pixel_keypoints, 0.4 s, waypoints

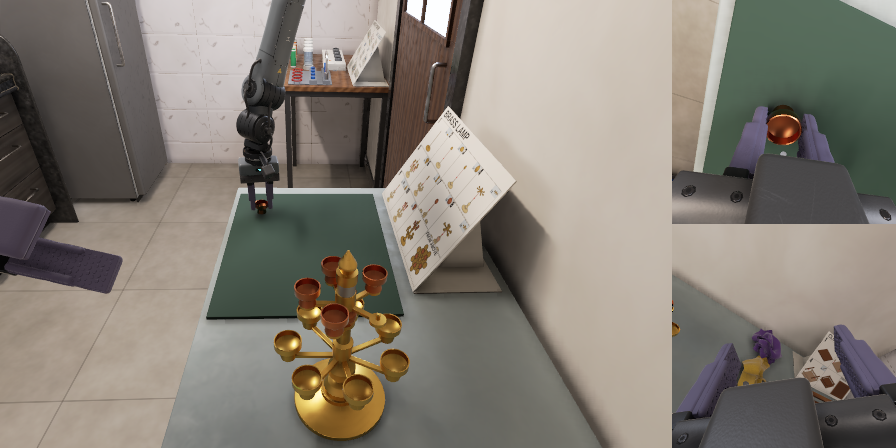R -173 19 266, 97 23 3, 10 -32 -94, 94. L -194 -54 1087, -4 83 55, 97 -10 21, 33. Base. Camera 597, 3 -84 -55

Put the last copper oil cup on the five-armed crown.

R095480501268571500173500501 L430397432442464436424466438 B500500500
